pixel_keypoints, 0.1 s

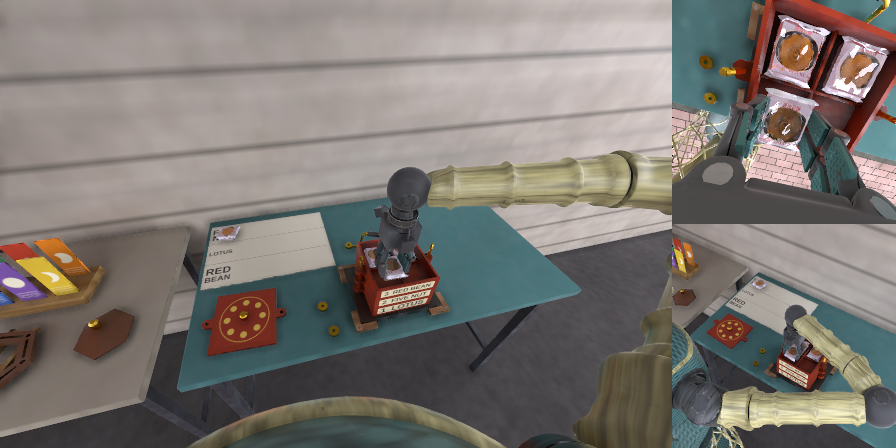R 145 103 663, 0 75 66, 97 -16 17, 52. Base. Head -10 41. Camera 695, 0 -75 -66

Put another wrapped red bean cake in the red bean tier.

R562510503542563504566557501 B500500500 E501500
